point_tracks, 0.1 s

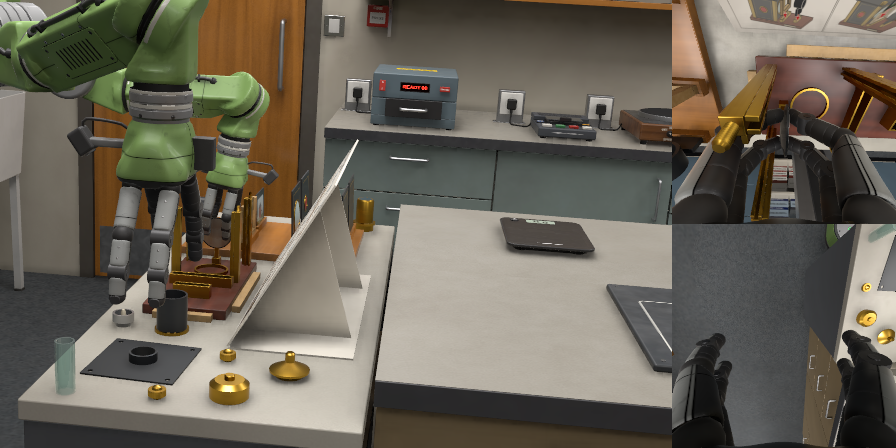R -176 44 926, -6 97 25, 10 -25 96, 126, tips 18 -74 147, 18 74 147, -18 74 147, -18 -74 147. L -221 12 1737, -21 94 26, -8 24 -97, 0, tips 18 8 144, 18 -7 144, -18 -8 144, -18 8 144. Base. Camera 543, 6 -97 -25
0: (159.7, 147.8, 0.896)
1: (136.3, 290.1, 0.856)
2: (177.4, 247.1, 0.997)
3: (0.018, -0.074, 0.147)
4: (0.018, 0.074, 0.147)
5: (-0.018, 0.074, 0.147)
6: (-0.018, -0.074, 0.147)
10: (228.4, 167.7, 1.707)
11: (215.4, 230.7, 1.728)
12: (217.6, 228.0, 1.747)
13: (0.018, 0.008, 0.144)
14: (0.018, -0.007, 0.144)
15: (-0.018, -0.008, 0.144)
16: (-0.018, 0.008, 0.144)
base: (0.000, 0.000, 0.000)

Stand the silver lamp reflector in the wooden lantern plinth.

10: (228.3, 167.9, 1.707)
11: (215.3, 230.9, 1.728)
12: (217.5, 228.2, 1.747)
13: (0.018, 0.008, 0.145)
14: (0.018, -0.006, 0.144)
15: (-0.018, -0.007, 0.144)
16: (-0.018, 0.007, 0.144)
